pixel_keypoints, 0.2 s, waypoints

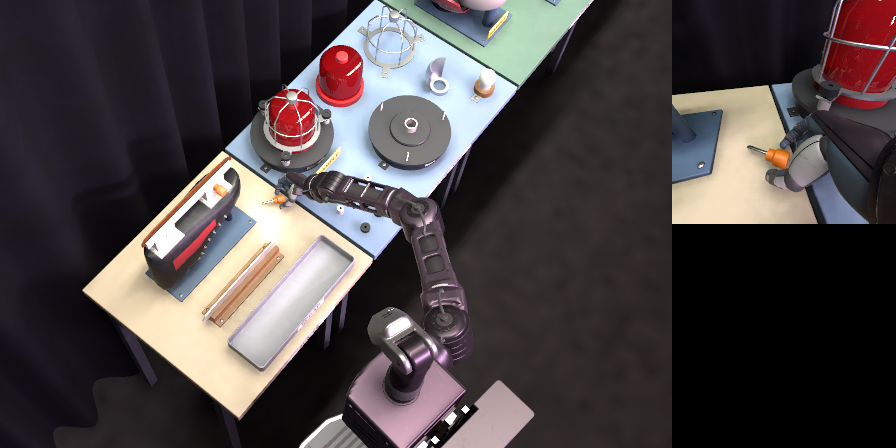R -143 -66 2168, -57 58 58, -30 -81 51, 20, tips 12 17 104, 13 61 105, 5 37 57, -9 35 50, -19 34 46. Base. Camera 1922, 4 -45 -89

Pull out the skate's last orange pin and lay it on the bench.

R469415497446470496442447498t500500500i500501500m500499504r500500502l500500502 B500500500
